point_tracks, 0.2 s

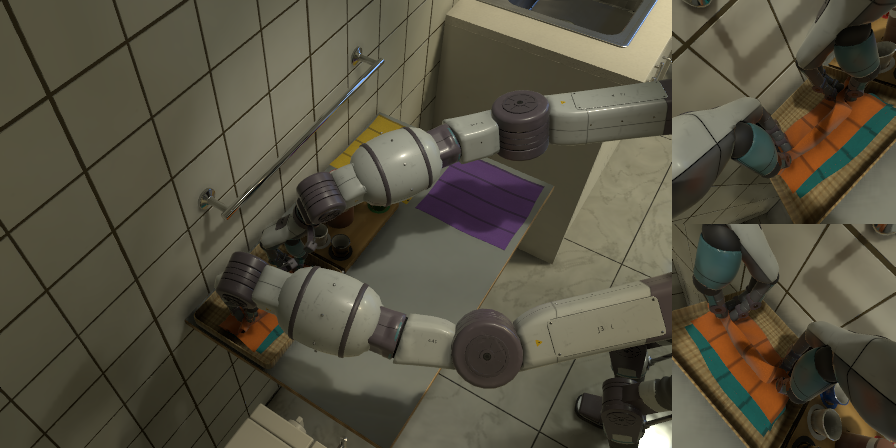R -102 96 1491, 19 65 74, -94 -9 32, 0, tips 22 48 152, 30 67 154, 6 68 153. L -193 195 1404, 14 72 68, 62 48 -62, 0, tips 22 -50 152, 29 -69 154, 6 -68 153. Base. Camera 1278, -2 -63 -78
0: (277.5, 231.6, 1.403)
1: (294.8, 265.0, 1.488)
2: (286.9, 264.1, 1.495)
3: (0.022, 0.048, 0.152)
4: (0.030, 0.067, 0.154)
5: (0.006, 0.068, 0.153)
10: (233.3, 276.2, 1.322)
11: (249.1, 315.2, 1.398)
12: (244.2, 310.0, 1.411)
13: (0.022, -0.050, 0.152)
14: (0.029, -0.069, 0.154)
15: (0.006, -0.068, 0.153)
base: (0.000, 0.000, 0.000)

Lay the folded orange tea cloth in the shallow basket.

0: (277.7, 233.4, 1.404)
1: (296.7, 266.6, 1.488)
2: (288.8, 265.8, 1.495)
3: (0.023, 0.056, 0.149)
4: (0.030, 0.062, 0.152)
5: (0.006, 0.067, 0.152)
10: (234.2, 277.0, 1.325)
11: (250.5, 316.9, 1.398)
12: (245.6, 311.9, 1.411)
13: (0.022, -0.059, 0.149)
14: (0.030, -0.062, 0.152)
15: (0.006, -0.067, 0.153)
